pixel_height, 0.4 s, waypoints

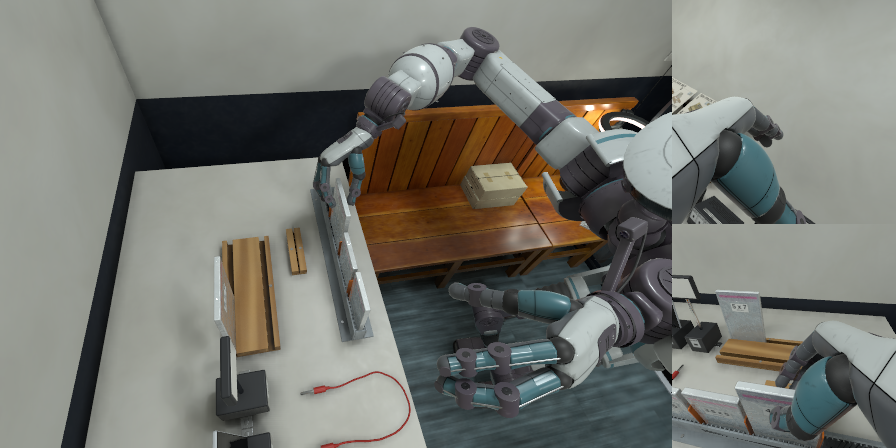R 64 651 565, 9 85 -52, -99 3 -13, 25, tips 22 35 154, 30 81 155, 6 81 155. L 174 387 150, -90 36 24, 38 41 83, 119, tips 21 14 152, 30 -130 154, 6 -130 154. Base. Camera 848, 6 80 60, 100 -8 0

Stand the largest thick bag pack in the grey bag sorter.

R342182251500500500499t500500500i500501500m500500500 L458326461
